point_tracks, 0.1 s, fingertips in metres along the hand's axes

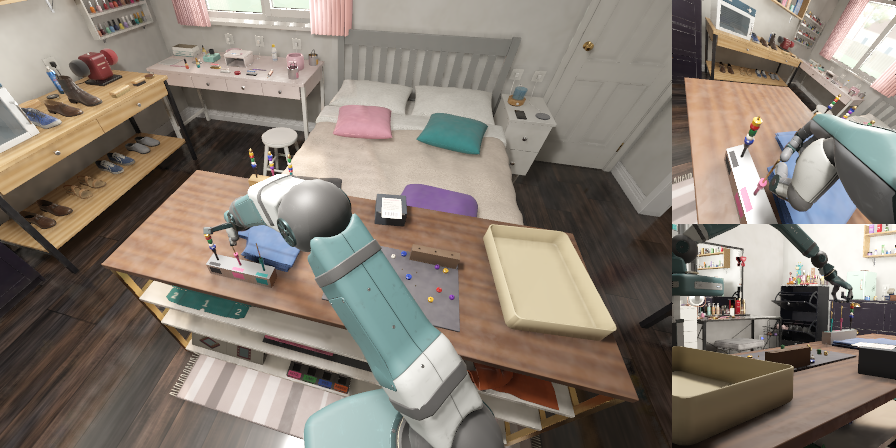R -318 47 899, -24 74 63, -35 -68 65, 0, tips 18 35 106, 19 54 108, 6 45 63. Base. Head -8 47. Camera 1677, 0 -70 -72
0: (231.6, 208.3, 0.823)
1: (231.1, 240.8, 0.893)
2: (230.3, 236.2, 0.906)
3 thumb: (0.018, 0.035, 0.106)
4 index: (0.019, 0.054, 0.108)
5 middle: (0.006, 0.045, 0.063)
base: (0.000, 0.000, 0.000)
head: (-0.140, 0.812)

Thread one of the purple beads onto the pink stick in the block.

0: (230.3, 204.3, 0.814)
1: (230.2, 239.5, 0.878)
2: (228.8, 230.9, 0.901)
3 thumb: (0.017, 0.025, 0.106)
4 index: (0.017, 0.069, 0.107)
5 middle: (0.006, 0.044, 0.070)
base: (0.000, 0.000, 0.001)
